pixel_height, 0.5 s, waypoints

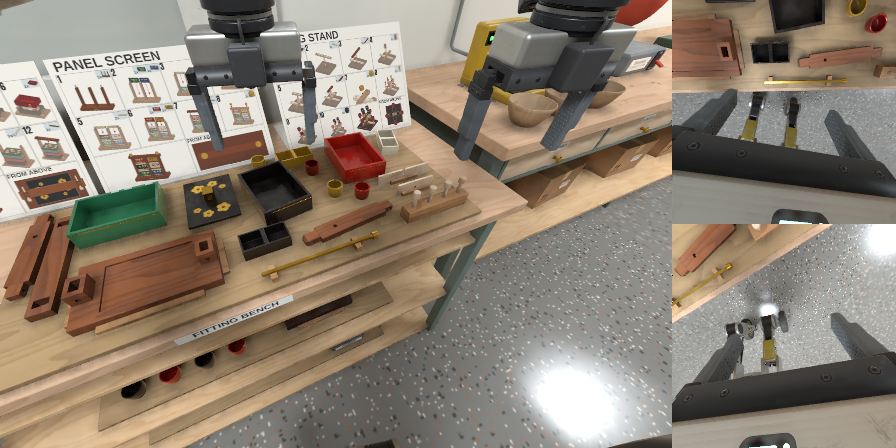R 213 180 311, 0 100 0, 98 0 18, 110. L -95 188 345, 0 100 0, 98 0 18, 110. Base. Head -10 46. Camera 451, 0 72 69, 100 0 0

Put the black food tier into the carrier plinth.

R506142271500500500500 L262135263500500500500 B546499494
